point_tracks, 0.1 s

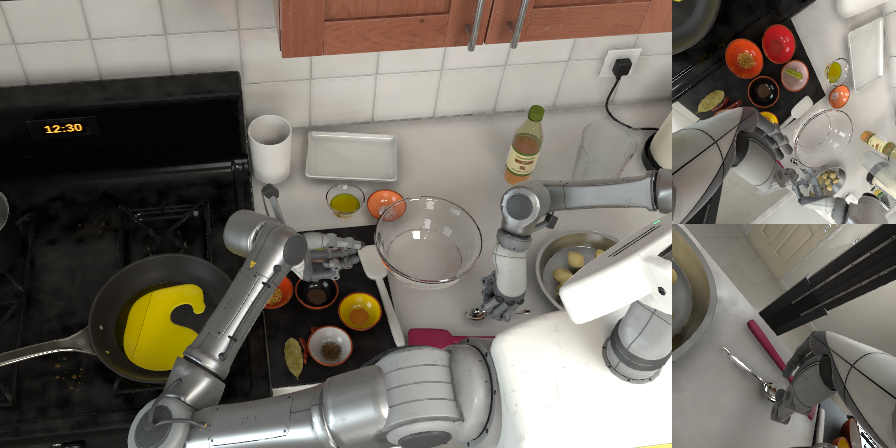R 306 157 1636, -35 49 80, 12 87 -48, 9, tips 17 33 122, 18 69 124, 6 47 80, -10 44 72. L 31 48 1494, 95 -5 30, 24 -49 -84, 21, tips 15 -32 134, 25 -69 135, 7 -70 135, -11 -44 71. Camera 1433, 3 -61 -79
0: (520.6, 275.3, 1.541)
1: (486.9, 295.1, 1.643)
2: (489.9, 308.6, 1.629)
3: (0.017, 0.033, 0.122)
4: (0.018, 0.069, 0.124)
5: (0.006, 0.047, 0.080)
6: (-0.010, 0.044, 0.072)
10: (288.2, 253.3, 1.458)
11: (355.2, 243.9, 1.476)
12: (349.4, 254.5, 1.511)
13: (0.015, -0.032, 0.134)
14: (0.025, -0.069, 0.135)
15: (0.007, -0.070, 0.135)
16: (-0.011, -0.044, 0.071)

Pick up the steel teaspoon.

0: (520.5, 275.0, 1.542)
1: (487.3, 295.2, 1.644)
2: (490.4, 308.7, 1.630)
3: (0.017, 0.032, 0.122)
10: (288.5, 253.4, 1.458)
11: (355.5, 244.0, 1.476)
12: (349.7, 254.5, 1.511)
13: (0.016, -0.031, 0.134)
15: (0.007, -0.069, 0.135)
